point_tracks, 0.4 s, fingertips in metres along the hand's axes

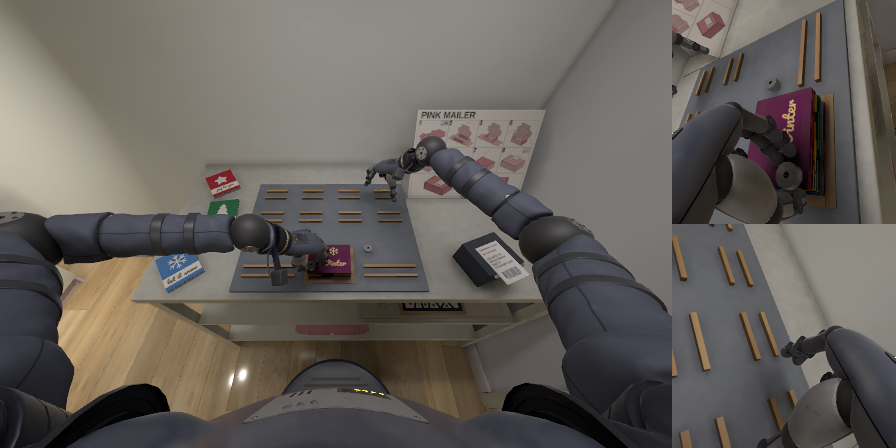R 150 -115 755, -1 61 79, -70 -57 42, 96, tips 15 -9 124, 24 102 126, 6 102 125, -10 40 66, -21 39 59. L -66 110 603, -1 62 78, -88 36 -30, 31, tips 15 -24 124, 24 -70 126, 6 -70 125, -10 -40 66, -21 -39 59. Base. Head 0 52. Camera 615, 0 -61 -79
0: (386.6, 159.2, 0.660)
1: (393.6, 197.9, 0.730)
2: (366.5, 180.5, 0.780)
3 thumb: (0.015, -0.009, 0.124)
4 index: (0.024, 0.102, 0.126)
5 middle: (0.006, 0.102, 0.125)
6 ring: (-0.010, 0.040, 0.066)
7 little: (-0.021, 0.039, 0.059)
10: (306.3, 238.7, 0.509)
11: (301.6, 268.0, 0.595)
12: (319.0, 260.1, 0.611)
13 thumb: (0.015, -0.024, 0.124)
14 index: (0.024, -0.070, 0.126)
15 middle: (0.006, -0.070, 0.125)
16 ring: (-0.010, -0.040, 0.066)
17 little: (-0.021, -0.039, 0.059)
base: (0.000, 0.000, 0.000)
head: (-0.001, 0.909)

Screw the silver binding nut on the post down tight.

3 thumb: (0.016, -0.009, 0.124)
10: (306.1, 237.9, 0.510)
11: (307.9, 269.4, 0.593)
12: (312.7, 256.9, 0.617)
13 thumb: (0.015, -0.030, 0.124)
14 index: (0.024, -0.062, 0.126)
15 middle: (0.006, -0.062, 0.125)
head: (-0.001, 0.907)
